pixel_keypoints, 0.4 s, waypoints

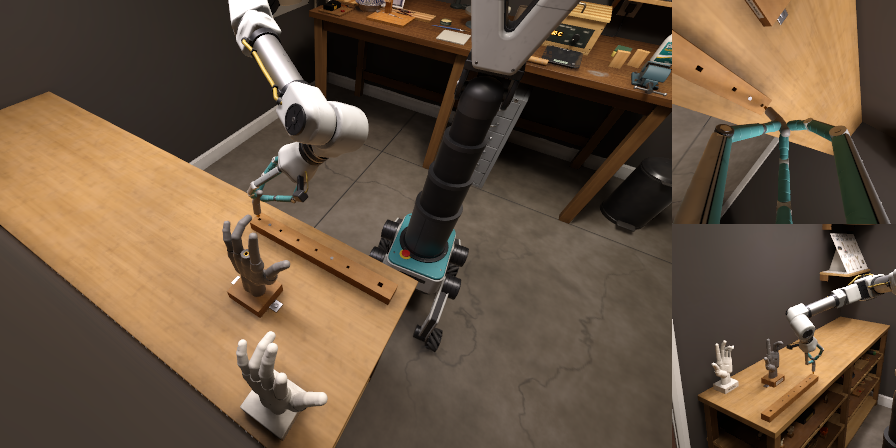R -181 -71 742, -65 33 68, -68 -66 -33, 10, tips 0 -12 199, 10 6 200, -10 6 199. Base. Camera 653, 3 -65 -76

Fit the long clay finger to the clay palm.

R450420497426457496420448500t500511497i485490493m515492494 B500501500
